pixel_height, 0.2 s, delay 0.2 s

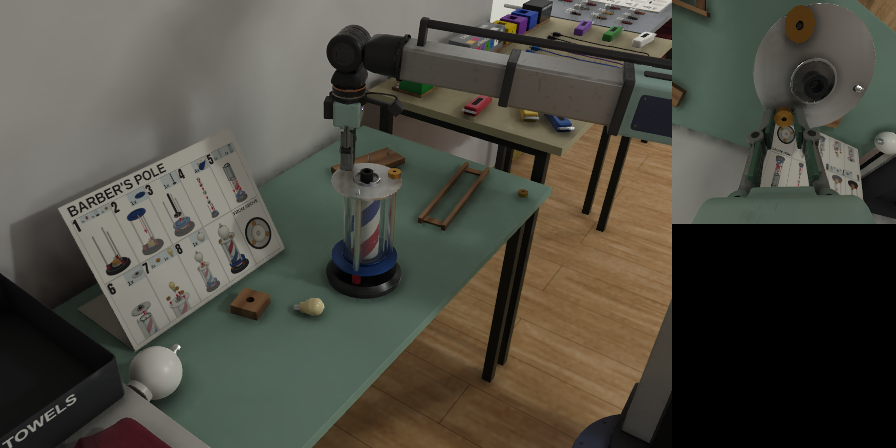R 26 628 1158, 0 100 0, -15 0 -99, 24. Base. Camera 893, 0 56 83, 100 0 0

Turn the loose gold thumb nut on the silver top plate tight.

R347158265500430500515 B500500500
